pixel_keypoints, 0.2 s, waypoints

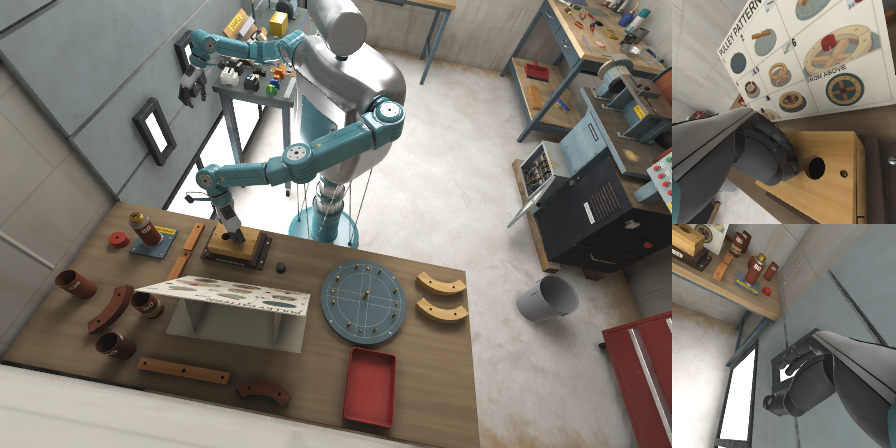R -569 -501 1228, -12 54 84, -64 60 -48, 45, tips 15 17 125, 21 77 126, 4 77 125. L -347 44 1031, -8 55 83, -60 -69 40, 16, tips 16 -31 124, 22 -62 125, 4 -63 125. Base. Camera 1877, 11 -54 -83

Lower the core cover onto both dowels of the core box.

R352274500369310502353322497t500500500i500500500m500500500 L391487496395509498402523494t500502500i500498500m500497500 B500500500
